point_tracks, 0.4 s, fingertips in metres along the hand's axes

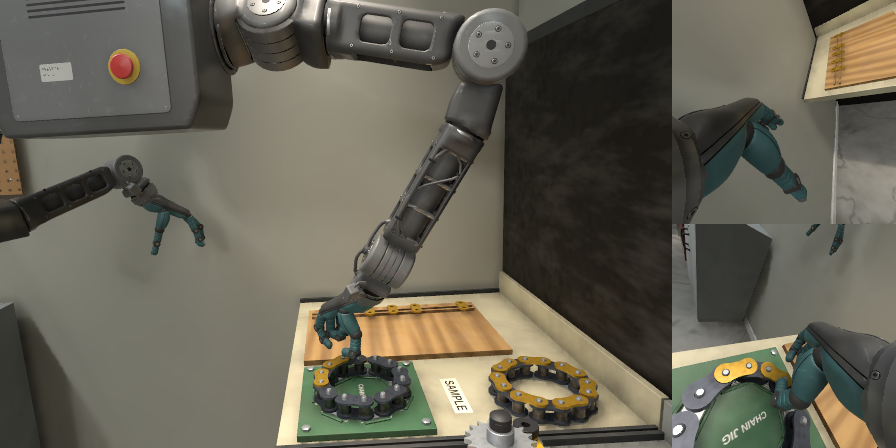R 3 242 858, 0 99 17, -67 -13 73, 18, tips 17 24 106, 17 70 108, 6 44 73, -10 40 65. L -397 56 1161, 6 98 18, -79 15 -59, 96, tips 15 12 123, 21 -106 124, 4 -106 125, -13 -107 122. Base. Camera 456, -5 -98 -18
0: (336.8, 290.9, 0.837)
1: (343.8, 356.1, 0.844)
2: (330.0, 349.3, 0.872)
3 thumb: (0.017, 0.024, 0.106)
4 index: (0.017, 0.070, 0.108)
5 middle: (0.006, 0.044, 0.073)
6 ring: (-0.010, 0.040, 0.065)
10: (171.8, 197.9, 1.140)
11: (153.9, 249.4, 1.126)
12: (199.8, 241.1, 1.195)
13 thumb: (0.015, 0.012, 0.123)
14 index: (0.021, -0.106, 0.124)
15 middle: (0.004, -0.106, 0.125)
16 ring: (-0.013, -0.107, 0.122)
base: (0.000, 0.000, 0.000)

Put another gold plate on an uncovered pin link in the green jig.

0: (350.5, 273.6, 0.875)
1: (355.0, 336.6, 0.880)
2: (346.6, 329.1, 0.914)
3 thumb: (0.017, 0.023, 0.106)
5 middle: (0.006, 0.044, 0.074)
6 ring: (-0.010, 0.040, 0.066)
10: (171.8, 197.8, 1.140)
11: (154.0, 249.3, 1.127)
12: (199.8, 241.0, 1.195)
